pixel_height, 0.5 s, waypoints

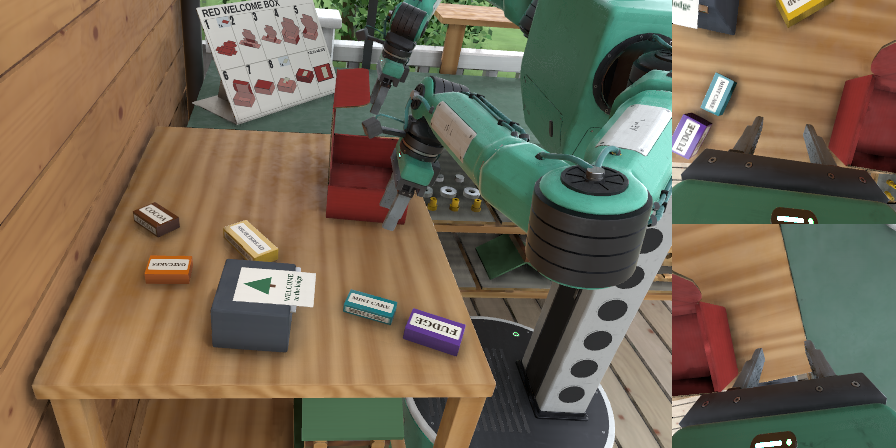R 138 499 1303, -26 97 -1, 0 1 100, 60. L 133 499 802, -25 97 0, 1 0 100, 60. Base. Camera 605, 5 55 83, 100 -8 0

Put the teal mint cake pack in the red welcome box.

R373103106501500500500 L393233103500514505510 B500500500
